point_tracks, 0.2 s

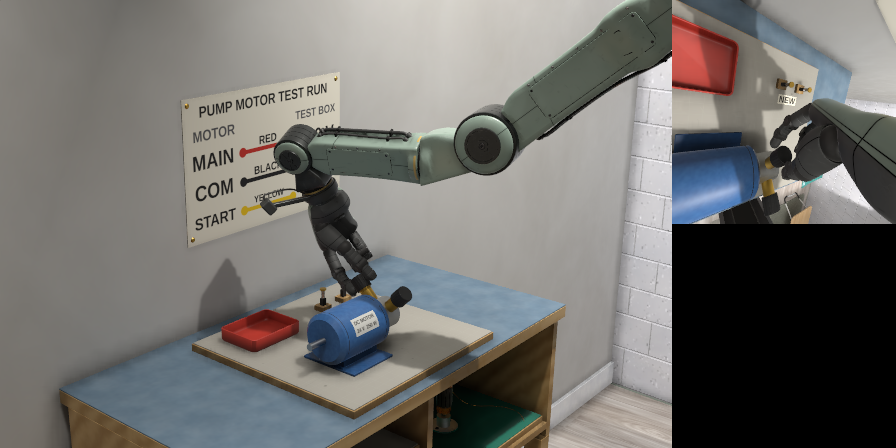R 42 100 1756, 53 82 -23, 1 26 97, 4, tips 0 40 149, 39 72 150, 8 53 91, -13 48 82. Base. Camera 751, 0 -95 -30
0: (323.0, 224.2, 1.783)
1: (358.4, 277.2, 1.744)
2: (358.3, 279.9, 1.767)
3: (0.000, 0.040, 0.149)
4: (0.039, 0.072, 0.150)
5: (0.008, 0.053, 0.091)
6: (-0.013, 0.048, 0.082)
base: (0.000, 0.000, 0.000)

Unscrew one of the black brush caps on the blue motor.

0: (322.8, 224.1, 1.783)
1: (358.2, 276.4, 1.738)
2: (358.0, 280.5, 1.773)
3: (0.013, 0.031, 0.149)
4: (0.027, 0.080, 0.150)
6: (-0.013, 0.048, 0.081)
